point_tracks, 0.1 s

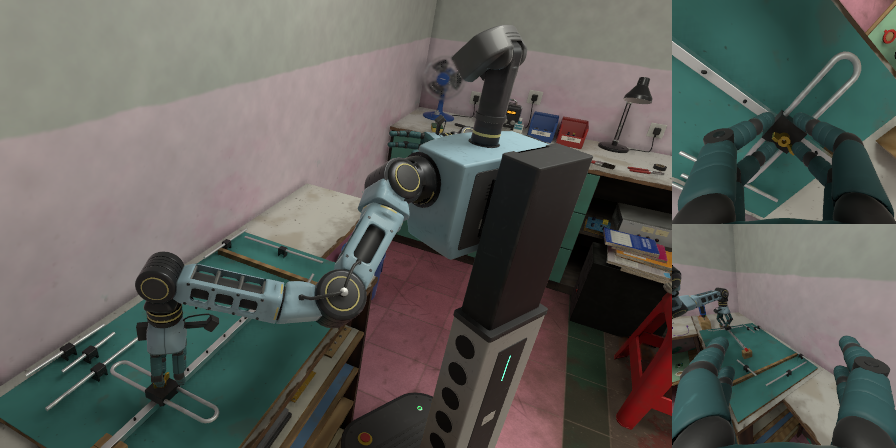R 200 -224 1387, -92 18 -35, -39 -56 73, 112, tips 19 -66 131, 19 66 131, -19 66 131, -19 -66 131. L -313 283 889, -9 88 47, 23 47 -85, 18, tips 19 17 131, 19 -17 131, -19 -17 131, -19 17 131. Base. Camera 804, 9 -88 -47
0: (436.3, 142.9, 1.429)
1: (413.5, 157.8, 1.339)
2: (391.7, 138.1, 1.435)
3: (0.019, -0.066, 0.131)
4: (0.019, 0.066, 0.131)
5: (-0.019, 0.066, 0.131)
6: (-0.019, -0.066, 0.131)
10: (165.1, 322.8, 0.832)
11: (169.7, 379.6, 0.872)
12: (171.1, 364.6, 0.905)
13: (0.019, 0.017, 0.131)
14: (0.019, -0.017, 0.131)
15: (-0.019, -0.017, 0.131)
16: (-0.019, 0.017, 0.131)
base: (0.000, 0.000, 0.000)

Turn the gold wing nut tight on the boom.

0: (436.4, 142.9, 1.429)
1: (413.5, 157.7, 1.338)
2: (391.7, 138.0, 1.435)
10: (165.0, 326.7, 0.833)
11: (168.0, 383.4, 0.873)
12: (172.5, 368.3, 0.906)
